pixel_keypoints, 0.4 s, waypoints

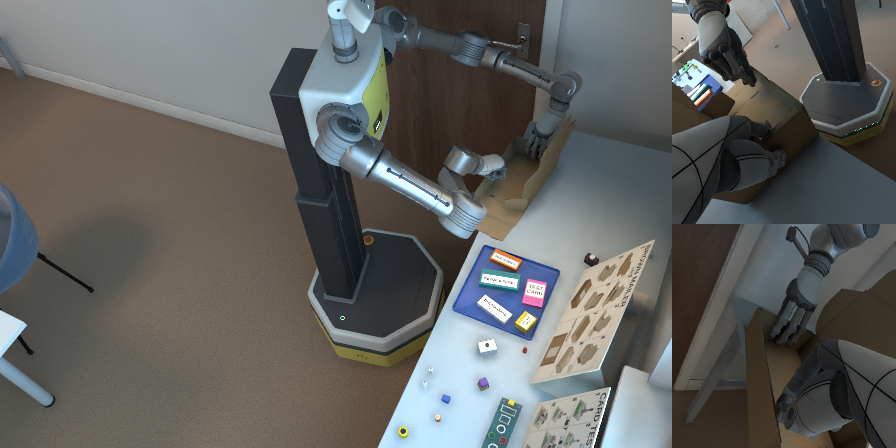R 531 -153 2223, 27 54 80, 88 -47 2, 0, tips 19 52 132, 18 64 134, 7 48 69, -11 45 61. L 725 -285 2307, 25 52 82, 69 -69 23, 13, tips 26 -86 117, 31 -115 130, 6 -116 139, -19 -109 133. Base. Camera 2587, -15 -59 -79

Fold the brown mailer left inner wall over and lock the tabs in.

R653395496653430496659426496t499500500i500498500m499500506r500499505 L707338498710364499703379497t500499499i503483493m500477492r497479493 B500500500
